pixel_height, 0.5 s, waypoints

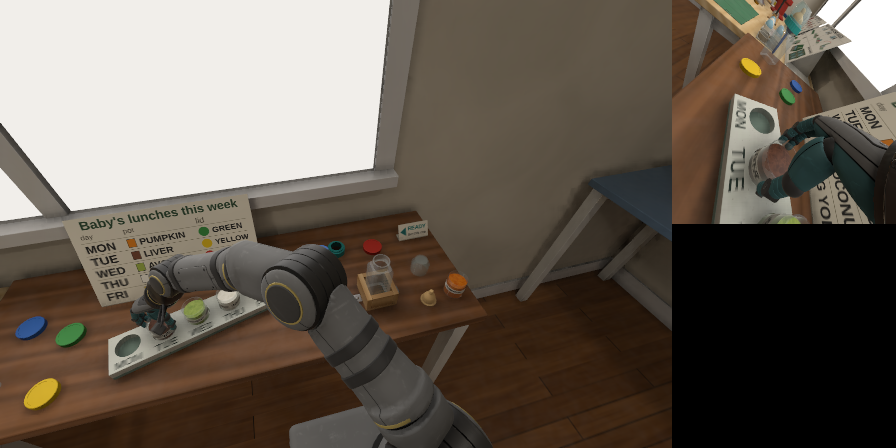R -406 638 344, 0 100 0, -98 0 17, 56, tips 13 5 105, 20 73 106, 5 73 106. Base. Camera 698, 0 69 73, 100 0 0

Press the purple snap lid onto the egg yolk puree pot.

R191301160501502499512t499494500i500506500m500506500 B500500500
